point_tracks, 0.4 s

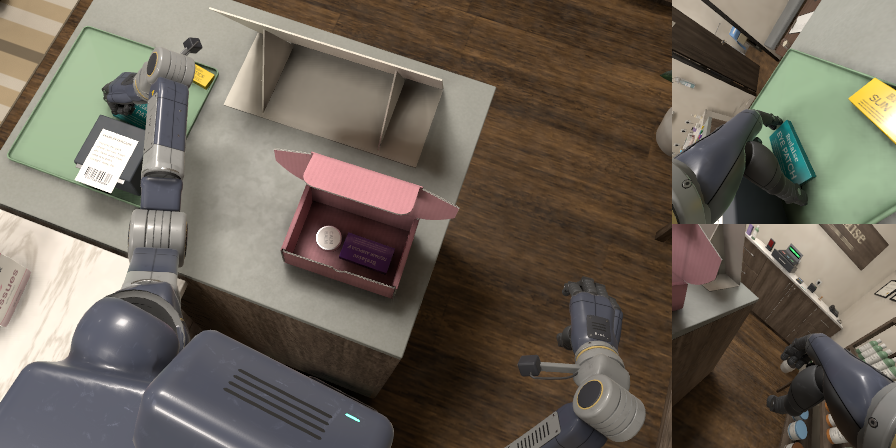R 378 149 1079, 5 10 99, 22 -97 9, 60, tips 15 9 124, 21 84 125, 4 84 125, -12 85 122, -27 87 109. L -401 -228 1348, -11 50 86, 87 47 -16, 96, tips 15 15 122, 22 -111 122, 4 -111 125, -10 -40 66, -22 -39 59. Base. Camera 2096, 0 -34 -94
0: (590.2, 316.6, 0.959)
1: (561.1, 338.1, 1.075)
2: (570.4, 290.0, 1.082)
3: (0.015, 0.009, 0.124)
4: (0.021, 0.084, 0.125)
5: (0.004, 0.084, 0.125)
6: (-0.012, 0.085, 0.122)
7: (-0.027, 0.087, 0.109)
10: (129.7, 70.7, 1.245)
11: (162.4, 124.3, 1.339)
12: (116.0, 99.2, 1.358)
13: (0.015, 0.015, 0.122)
14: (0.022, -0.111, 0.122)
15: (0.004, -0.111, 0.125)
16: (-0.010, -0.040, 0.066)
17: (-0.022, -0.039, 0.059)
base: (0.000, 0.000, 0.000)

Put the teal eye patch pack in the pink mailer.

0: (590.2, 316.7, 0.959)
1: (561.1, 338.1, 1.075)
2: (570.4, 290.1, 1.082)
3: (0.015, 0.010, 0.124)
5: (0.004, 0.085, 0.125)
10: (129.7, 71.0, 1.245)
11: (159.7, 123.0, 1.340)
12: (118.7, 100.9, 1.356)
13: (0.015, 0.002, 0.125)
14: (0.024, -0.102, 0.125)
15: (0.006, -0.101, 0.126)
17: (-0.021, -0.039, 0.059)
